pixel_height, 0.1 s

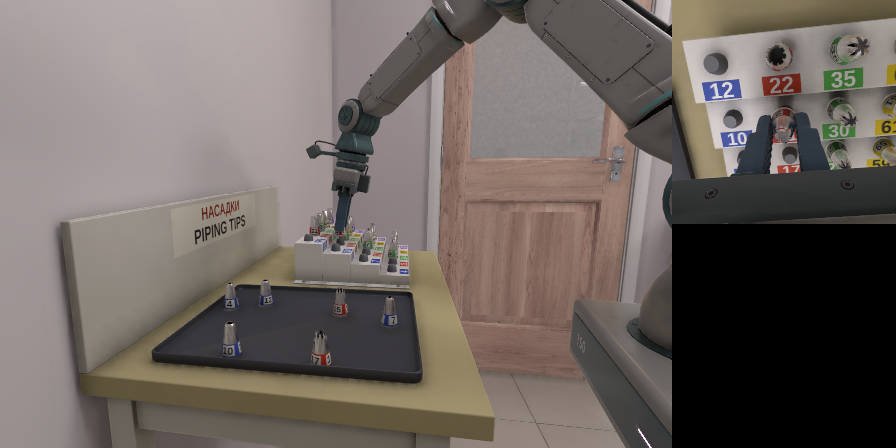R 9 127 795, -17 99 2, 18 1 98, 20. Camera 233, 0 16 99, 100 1 0

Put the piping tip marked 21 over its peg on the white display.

R340225102500500500496
